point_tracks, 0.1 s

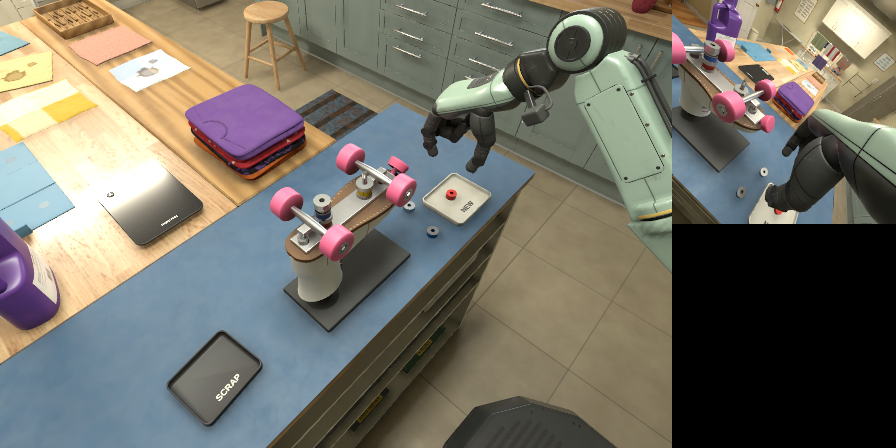R 203 -121 720, 2 64 77, -82 -43 38, 35, tips 19 17 149, 19 90 150, 8 52 90, -13 48 79. Camera 704, -3 -64 -76
0: (465.3, 94.3, 0.628)
1: (464.8, 160.0, 0.710)
2: (435.9, 148.7, 0.731)
3: (0.019, 0.017, 0.149)
4: (0.019, 0.090, 0.150)
5: (0.008, 0.052, 0.090)
6: (-0.013, 0.048, 0.079)

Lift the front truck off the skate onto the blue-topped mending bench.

0: (471.6, 62.6, 0.590)
1: (468.5, 134.3, 0.674)
2: (442.4, 126.7, 0.689)
3: (0.019, 0.027, 0.149)
4: (0.019, 0.086, 0.150)
